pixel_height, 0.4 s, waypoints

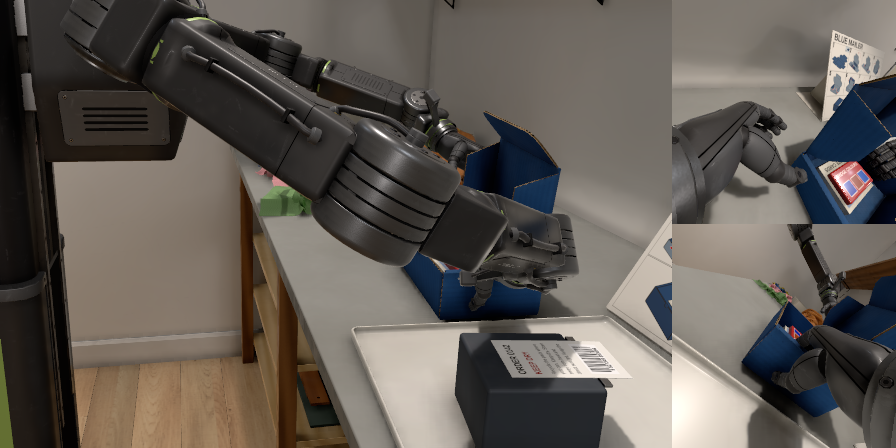R 198 361 871, -6 92 38, -17 -39 91, 6, tips 13 32 104, 17 50 105, 4 51 104, -11 51 102, -24 57 92. L 248 260 1148, -5 57 -82, -99 -11 -2, 60, tips 13 -3 104, 18 -76 105, 4 -76 105, -11 -76 102, -23 -77 91. Base. Camera 390, 1 28 96, 100 -3 0

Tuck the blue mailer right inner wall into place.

R470306018500500502494t501509497i499493498m500499500r500499500l500498500 L486194120495498501501t500500500i500500500m500500500r500500500l500500500 B500500500
